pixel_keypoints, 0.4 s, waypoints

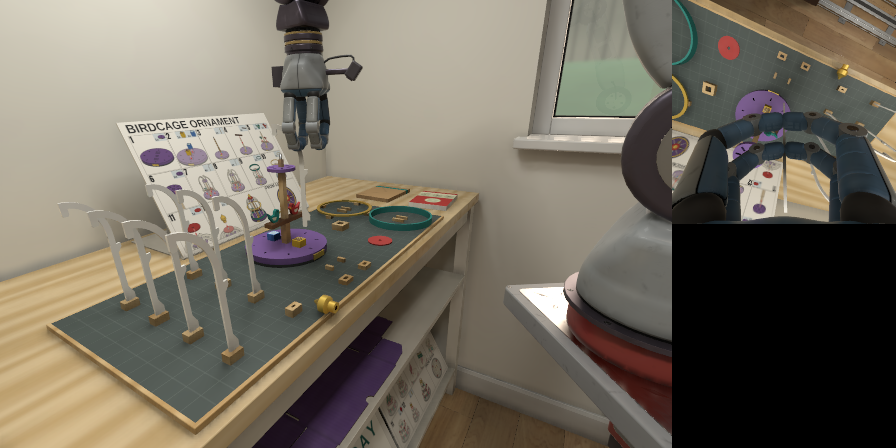R -44 -122 622, 3 95 31, -16 32 -93, 0, tips 18 -6 129, 18 5 128, -18 7 130, -18 -7 130. Base. Camera 1105, -2 -95 -33

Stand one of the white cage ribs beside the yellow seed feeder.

R474321567480423562473427568t500503497i500494495m500489493r500511493 B500500500
